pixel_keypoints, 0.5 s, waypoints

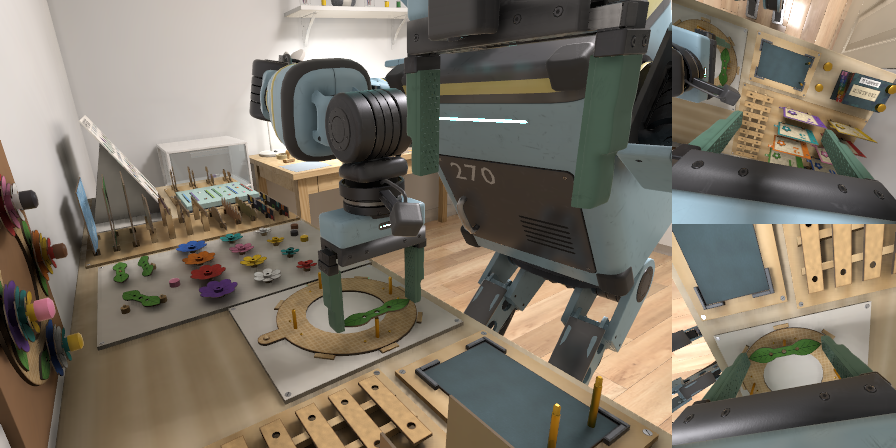R 48 96 480, 7 94 33, -87 22 -45, 99. L 101 -36 260, 7 94 33, 55 24 -80, 110. Base. Camera 298, -7 -94 -33

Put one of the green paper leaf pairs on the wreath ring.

R536511522577626516499673522 L668116500 B500500500
